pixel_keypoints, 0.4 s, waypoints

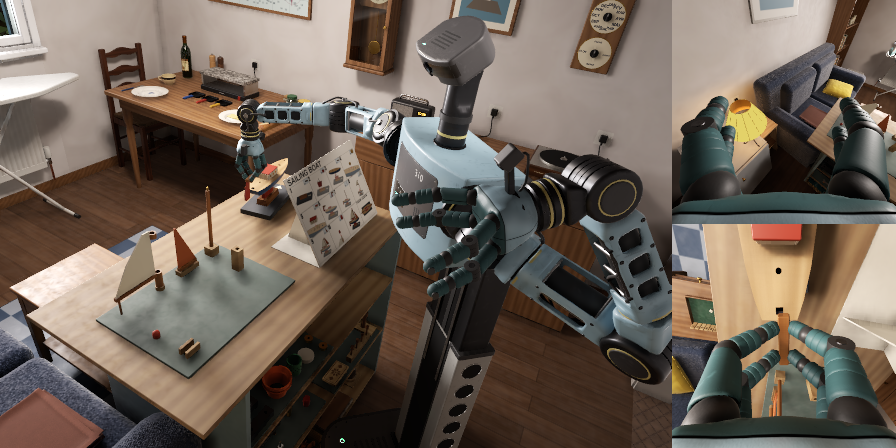R -288 -168 1595, -7 85 52, 94 23 -25, 6, tips 19 -11 130, 19 11 131, -19 11 131, -19 -11 131. L 99 20 555, -96 28 1, -16 -56 81, 112, tips 19 66 131, 19 -66 131, -19 -66 131, -19 66 131. Base. Camera 924, 8 -84 -54

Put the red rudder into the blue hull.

R416388523415435522418437524t500514494i500476486m500477488r500522488 L678481500566479500600578500 B500500500
